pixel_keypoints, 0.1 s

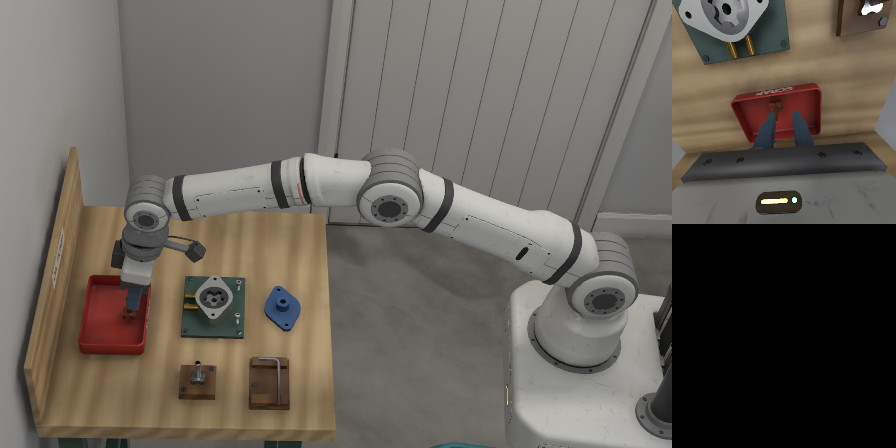R -343 122 1752, -24 69 69, -3 70 -71, 24. Camera 1427, 9 -71 -70

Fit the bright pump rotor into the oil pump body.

R323556484318613485315643485
